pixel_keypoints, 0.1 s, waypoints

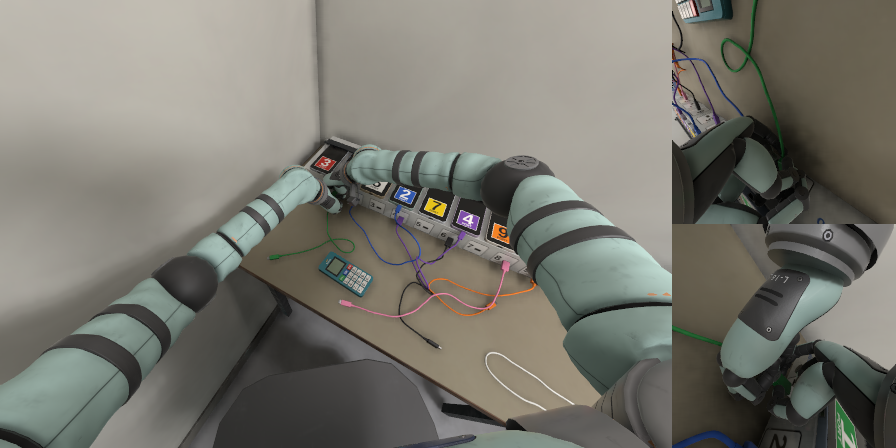R -6 -86 732, 6 46 89, -87 -41 27, 5, tips 15 26 91, 21 50 92, 5 38 52. L -13 -76 724, 6 -33 94, -74 -64 -18, 0, tips 15 -31 90, 16 -48 91, 5 -36 62. Base. Head -9 46. Camera 1328, 2 -58 -82

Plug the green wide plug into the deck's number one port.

R494418500500458502495455498t501513493i497488492m500500500 L493472505t499501501i500499500m500500500 B500500501 E500499
